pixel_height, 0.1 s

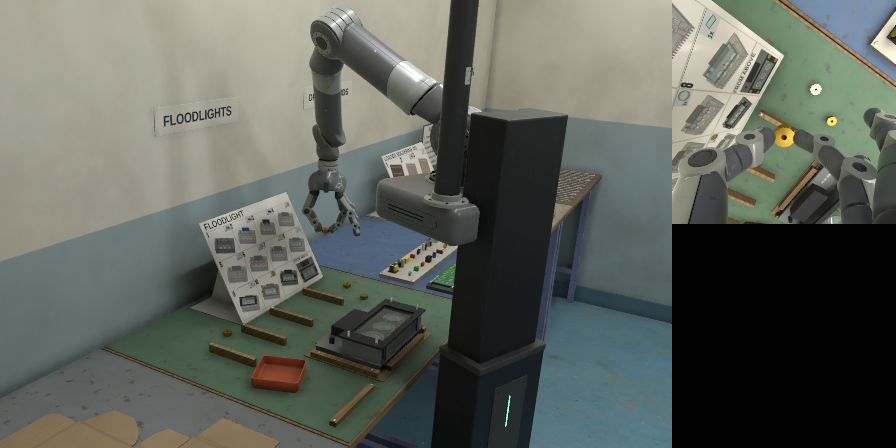R -7 618 1909, 0 100 1, 100 0 -3, 19, tips 0 -22 176, 30 95 176, 0 20 178, -30 95 176. Base. Camera 830, 1 31 95, 100 -4 0

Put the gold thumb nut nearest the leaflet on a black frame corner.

R324224228499461499485t500511496i500500500m500483494r500500500 B500500500
